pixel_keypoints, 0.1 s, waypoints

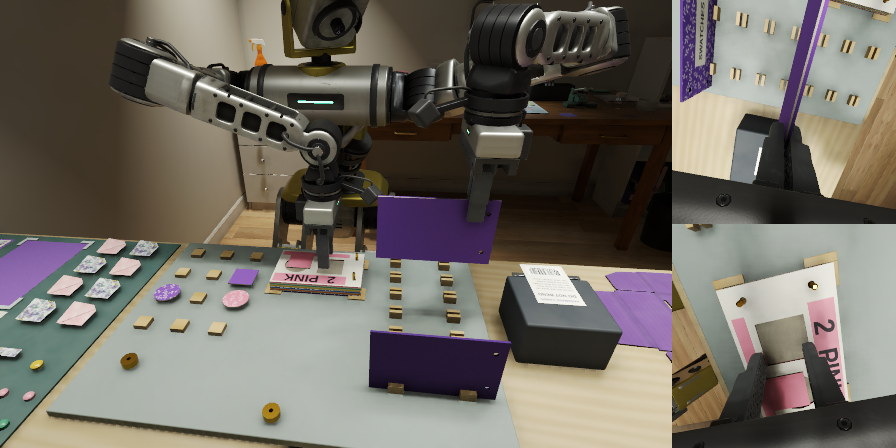R -19 55 694, 2 87 50, -13 49 -86, 35. L 186 -18 511, 2 87 50, 14 -49 86, 3. Base. Camera 445, -2 -87 -49

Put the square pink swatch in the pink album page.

R470443501478517515470552486 L653345500635475497638485504
